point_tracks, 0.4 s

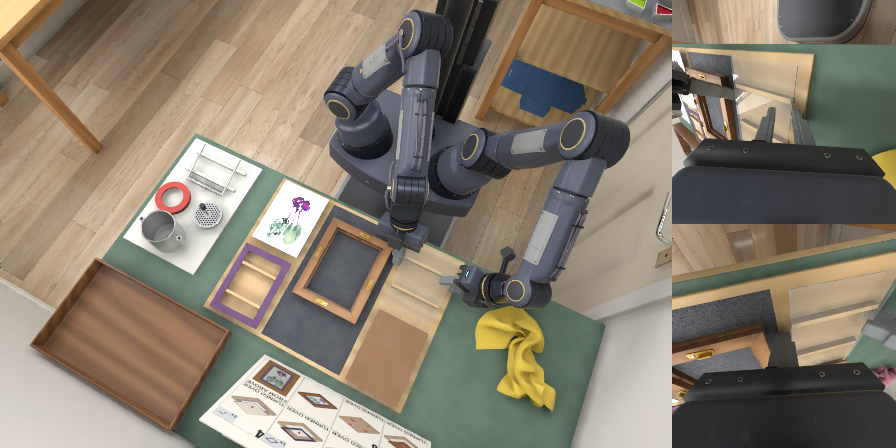R 154 87 1137, -2 72 69, 86 37 -36, 0. L 275 147 1108, -50 5 86, 72 58 38, 24. Base. Camera 1113, 0 -37 -93
0: (402.6, 223.4, 1.054)
1: (393.1, 256.4, 1.141)
2: (400.3, 259.6, 1.133)
10: (486.6, 286.9, 1.004)
11: (453.3, 288.1, 1.116)
12: (442.1, 278.5, 1.100)
base: (0.000, 0.000, 0.000)

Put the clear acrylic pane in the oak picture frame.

0: (402.7, 223.4, 1.054)
1: (393.2, 256.4, 1.140)
2: (400.4, 259.6, 1.133)
10: (487.6, 287.2, 1.002)
11: (451.7, 286.7, 1.112)
12: (441.3, 277.1, 1.092)
